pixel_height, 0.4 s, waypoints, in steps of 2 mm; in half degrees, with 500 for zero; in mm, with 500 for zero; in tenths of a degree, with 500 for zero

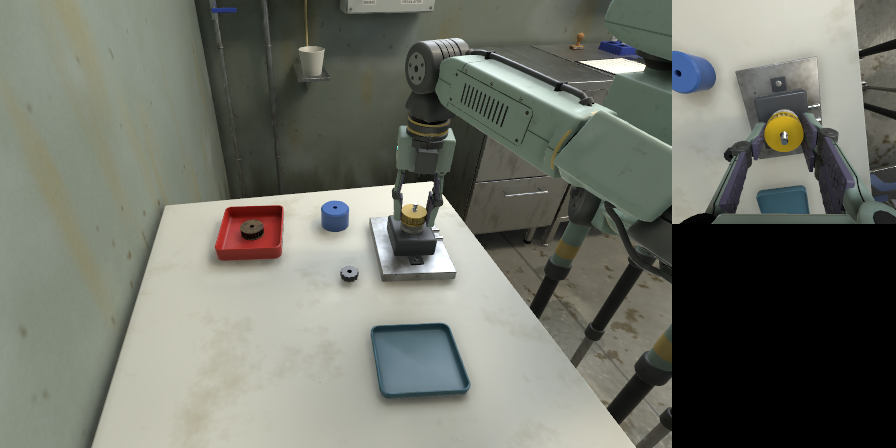R 143 387 560, 0 100 0, 99 0 -11, 44. Base. Camera 1340, 1 60 80, 100 -1 0

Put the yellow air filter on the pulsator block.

R413210476500500500530 B500500500
